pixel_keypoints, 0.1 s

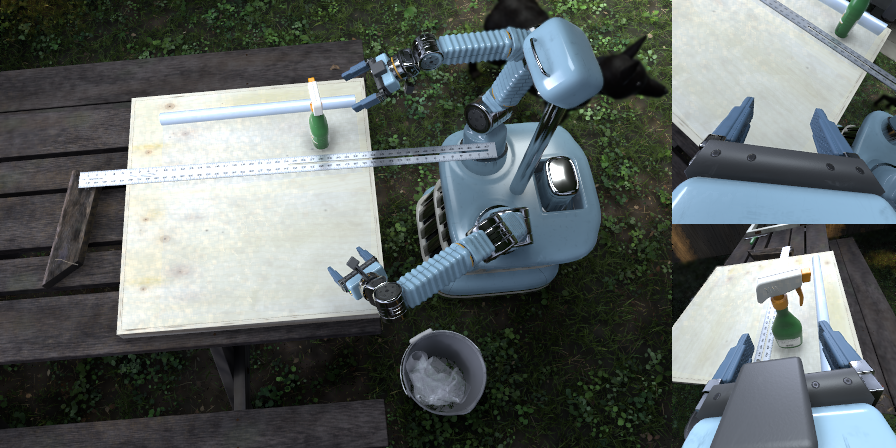R 44 -357 1706, -86 39 33, -25 -89 39, 94. L 28 99 1616, -43 -36 83, 81 -55 19, 80. Camera 2429, -5 -39 -92

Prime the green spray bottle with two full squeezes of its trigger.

done
